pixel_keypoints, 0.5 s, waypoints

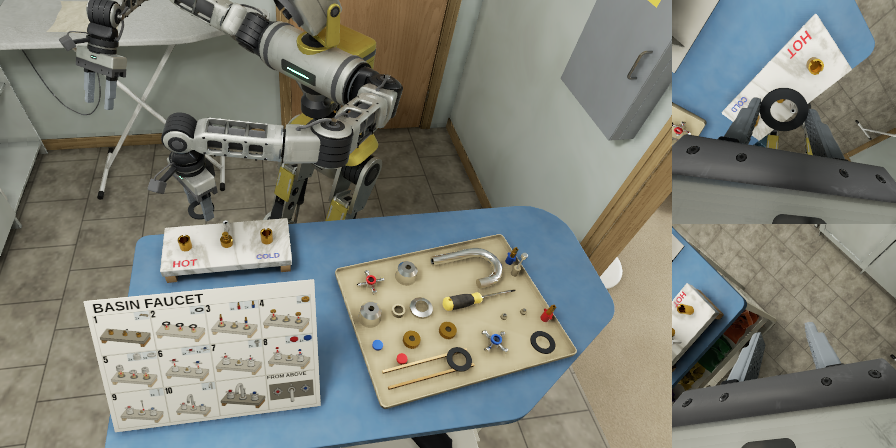R -591 -307 1195, -24 89 38, -90 -35 25, 52. L -303 -40 1072, -4 64 77, -67 -59 46, 57. Base. Camera 1040, 5 -64 -76

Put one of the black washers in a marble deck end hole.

R267242500275322500253309500 L337441573341482563356506571 B500500500
